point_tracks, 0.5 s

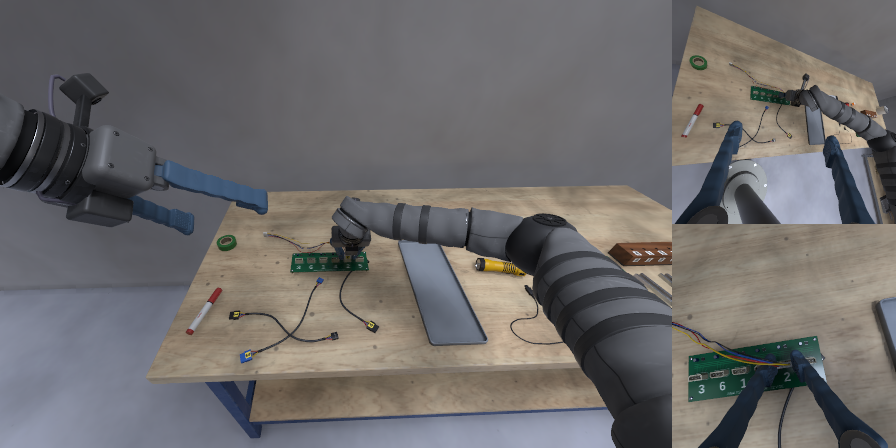R 36 91 800, -1 42 91, 100 -2 3, 21. L -163 -16 364, 41 22 88, 91 -21 -37, 124. Camera 618, 0 -78 -63
0: (349.3, 238.0, 0.691)
1: (340.1, 252.6, 0.799)
2: (353.4, 252.3, 0.800)
10: (121.8, 180.1, 0.258)
11: (260.1, 199.3, 0.337)
12: (183.6, 222.6, 0.390)

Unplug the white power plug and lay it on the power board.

0: (348.8, 233.3, 0.682)
1: (341.6, 248.6, 0.790)
2: (351.0, 248.4, 0.791)
